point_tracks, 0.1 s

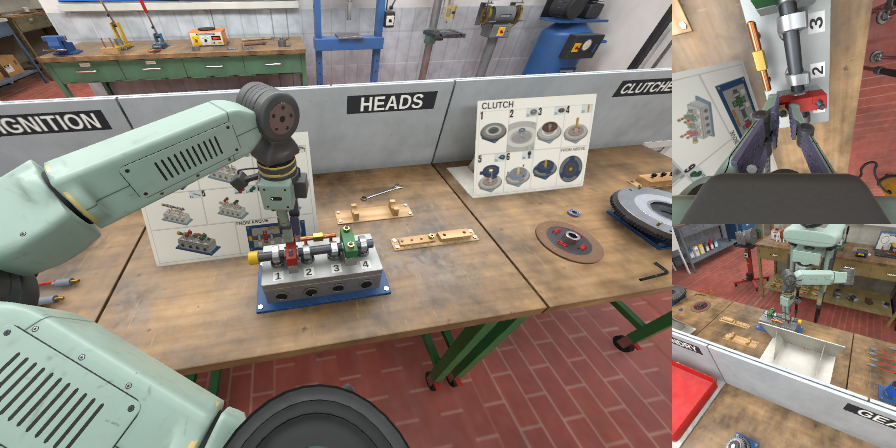R -99 15 542, 0 72 70, -2 70 -72, 12. Base. Head -10 44. Camera 544, 0 -72 -69
0: (279.6, 183.0, 0.459)
1: (289.1, 224.8, 0.554)
2: (286.8, 235.7, 0.531)
base: (0.000, 0.000, 0.000)
head: (-0.174, 0.768)

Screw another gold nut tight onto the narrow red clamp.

0: (279.6, 182.8, 0.459)
1: (291.0, 226.9, 0.549)
2: (285.0, 232.7, 0.537)
head: (-0.172, 0.767)
